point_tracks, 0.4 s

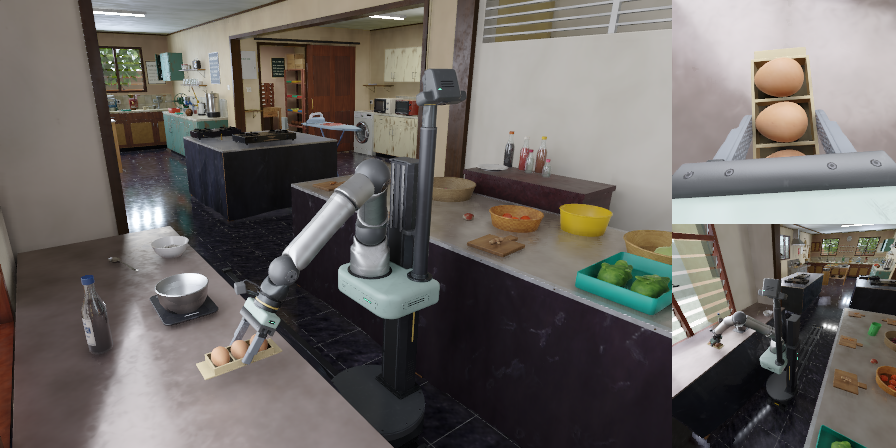R -235 315 1086, -47 88 -5, -56 -26 78, 69. Base. Camera 712, 0 -95 -32
0: (263.5, 306.7, 1.091)
1: (247.7, 358.7, 1.051)
2: (233.4, 341.2, 1.121)
base: (0.000, 0.000, 0.000)

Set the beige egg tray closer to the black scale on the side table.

0: (244.1, 293.9, 1.156)
1: (228.3, 342.2, 1.116)
2: (216.3, 327.0, 1.184)
